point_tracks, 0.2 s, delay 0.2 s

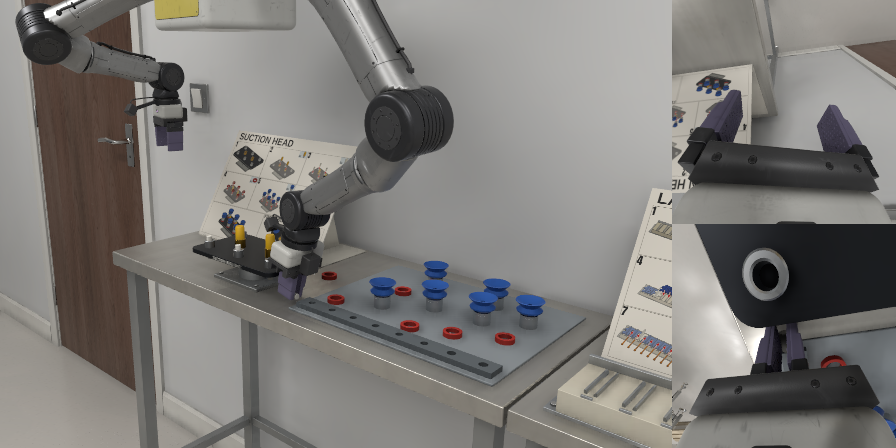R -89 127 1298, -18 89 41, 68 -19 71, 10. L -439 -212 1750, -1 97 26, -50 -23 83, 94. Base. Camera 489, 1 -97 -26
0: (299.4, 233.7, 1.249)
1: (283.8, 290.1, 1.288)
2: (295.1, 286.1, 1.309)
10: (165.8, 96.5, 1.719)
11: (162.2, 140.0, 1.798)
12: (174.9, 145.6, 1.703)
base: (0.000, 0.000, 0.000)

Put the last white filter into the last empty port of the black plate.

0: (305.1, 228.4, 1.228)
1: (290.4, 285.6, 1.268)
2: (297.7, 282.7, 1.283)
10: (165.8, 96.5, 1.719)
11: (162.2, 139.9, 1.798)
12: (174.9, 145.6, 1.703)
